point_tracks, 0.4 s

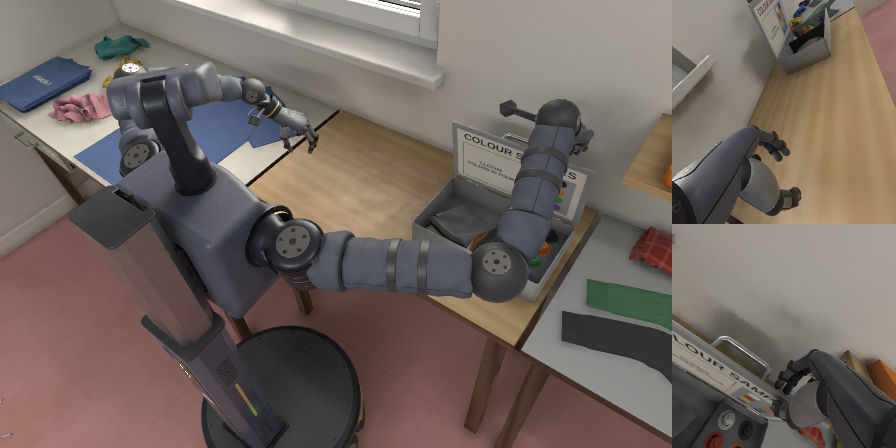R 479 -143 1033, 16 61 78, 63 -67 39, 14, tips 15 32 124, 24 61 125, 6 61 125, -10 40 66, -22 39 60. L -109 -230 1432, 12 66 74, -99 2 14, 46, tips 15 -16 124, 24 -77 125, 6 -77 125, -10 -41 65, -21 -39 59. Base. Camera 1006, -11 -66 -75
0: (565.1, 115.0, 0.940)
1: (549.8, 162.7, 1.027)
2: (556.7, 153.2, 1.040)
3: (0.015, 0.032, 0.124)
4: (0.024, 0.061, 0.125)
5: (0.006, 0.061, 0.125)
6: (-0.010, 0.040, 0.066)
7: (-0.022, 0.039, 0.060)
10: (292.0, 114.5, 1.344)
11: (288.7, 147.8, 1.437)
12: (309.9, 146.9, 1.428)
13: (0.015, -0.016, 0.124)
14: (0.024, -0.077, 0.125)
15: (0.006, -0.077, 0.125)
16: (-0.010, -0.041, 0.065)
17: (-0.021, -0.039, 0.059)
base: (0.000, 0.000, 0.000)

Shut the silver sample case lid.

0: (563.7, 117.0, 0.939)
1: (548.6, 164.4, 1.026)
2: (555.4, 154.9, 1.039)
10: (292.1, 114.4, 1.344)
11: (288.8, 147.7, 1.437)
12: (310.0, 146.8, 1.428)
